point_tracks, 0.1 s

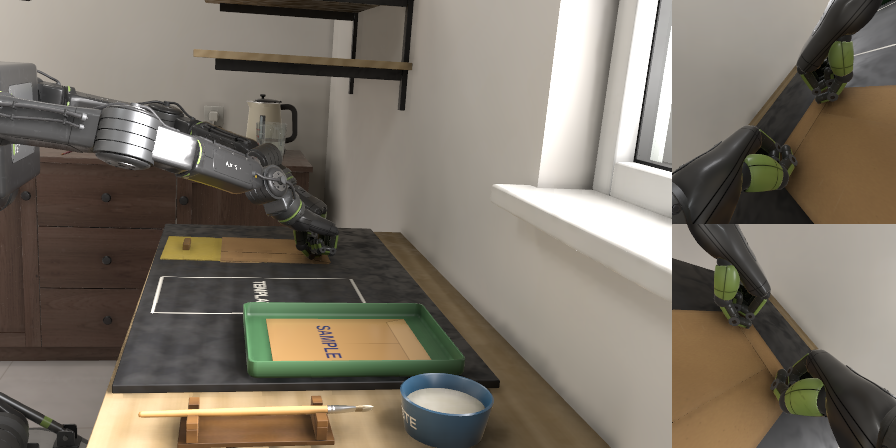R -39 85 1448, 7 95 31, 82 -23 52, 0, tips 35 66 101, 21 42 63, 5 40 64, -10 38 59, -22 37 55. L -58 49 1597, 7 98 19, -93 0 37, 0, tips 35 -66 101, 21 -42 63, 5 -40 64, -10 -38 59, -22 -37 55. Base. Camera 413, 6 -97 -22
0: (311.0, 208.5, 1.411)
1: (311.8, 266.1, 1.442)
2: (320.1, 263.5, 1.453)
3: (0.035, 0.066, 0.101)
4: (0.021, 0.042, 0.063)
5: (0.005, 0.040, 0.064)
6: (-0.010, 0.038, 0.059)
7: (-0.022, 0.037, 0.055)
10: (304.8, 191.9, 1.574)
11: (304.9, 244.7, 1.600)
12: (313.1, 244.8, 1.593)
13: (0.035, -0.066, 0.101)
14: (0.021, -0.042, 0.063)
15: (0.005, -0.040, 0.064)
16: (-0.010, -0.038, 0.059)
17: (-0.022, -0.037, 0.055)
base: (0.000, 0.000, 0.000)

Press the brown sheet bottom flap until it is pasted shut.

0: (310.9, 214.5, 1.416)
1: (310.7, 272.5, 1.443)
2: (319.0, 270.2, 1.454)
3: (0.033, 0.054, 0.112)
5: (0.005, 0.040, 0.065)
6: (-0.010, 0.037, 0.059)
10: (305.0, 196.1, 1.579)
11: (304.4, 248.5, 1.607)
12: (312.5, 248.8, 1.600)
13: (0.032, -0.055, 0.111)
17: (-0.021, -0.037, 0.055)
